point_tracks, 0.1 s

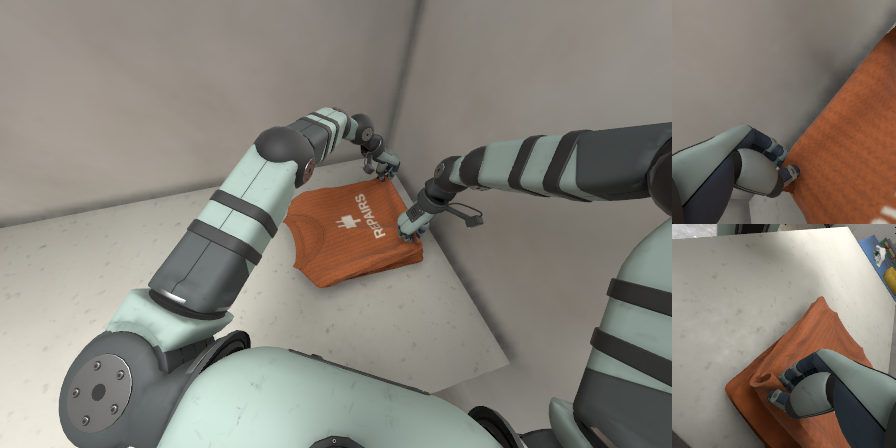R 208 32 586, 36 43 83, -89 42 17, 3, tips 14 34 104, 16 50 105, 4 48 104, -11 46 103. L 151 -141 697, -2 55 84, -97 21 -16, 2, tips 15 -35 102, 16 -49 105, 4 -49 104, -11 -45 103. Base. Head 15 56. Camera 607, 0 -56 -83
0: (410.5, 213.7, 0.487)
1: (418.6, 233.3, 0.584)
2: (410.3, 236.8, 0.588)
3: (0.014, 0.034, 0.104)
4: (0.016, 0.050, 0.105)
5: (0.004, 0.048, 0.104)
6: (-0.011, 0.046, 0.103)
10: (392.3, 145.2, 0.597)
11: (380.2, 178.2, 0.695)
12: (386.6, 177.0, 0.699)
13: (0.015, -0.035, 0.102)
14: (0.016, -0.049, 0.105)
15: (0.004, -0.049, 0.104)
16: (-0.011, -0.045, 0.103)
base: (0.000, 0.000, 0.000)
head: (0.261, 0.979)

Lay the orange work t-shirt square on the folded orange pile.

0: (413.0, 214.8, 0.495)
1: (420.0, 234.2, 0.593)
2: (412.8, 237.2, 0.596)
3: (0.017, 0.061, 0.089)
4: (0.017, 0.031, 0.097)
5: (0.004, 0.041, 0.101)
6: (-0.011, 0.045, 0.102)
10: (395.2, 146.9, 0.605)
11: (383.0, 179.2, 0.704)
12: (388.9, 178.1, 0.707)
13: (0.016, -0.059, 0.089)
14: (0.017, -0.030, 0.097)
15: (0.004, -0.041, 0.101)
16: (-0.011, -0.043, 0.102)
head: (0.260, 0.978)
